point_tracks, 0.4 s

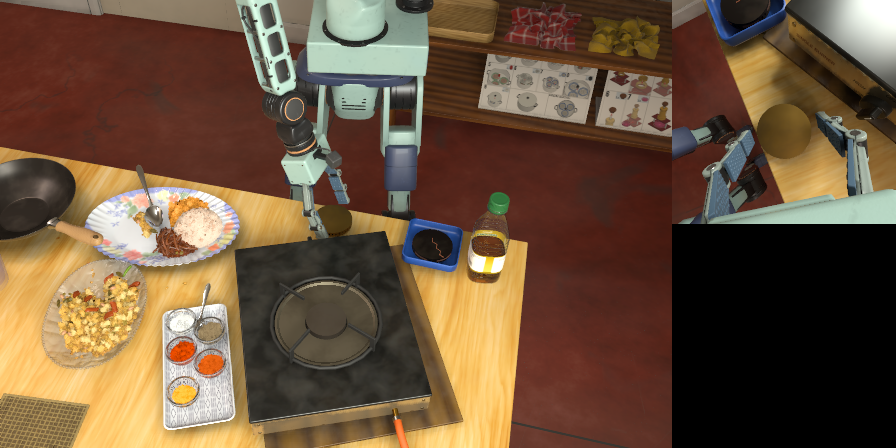R -9 -20 1503, 32 74 59, -40 67 -62, 101. Camera 1113, 0 -68 -73
0: (311.9, 170.3, 1.432)
1: (342.1, 195.6, 1.541)
2: (319.2, 233.1, 1.466)

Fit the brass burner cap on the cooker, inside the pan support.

0: (312.0, 170.0, 1.432)
1: (338.0, 201.8, 1.527)
2: (323.5, 225.4, 1.480)
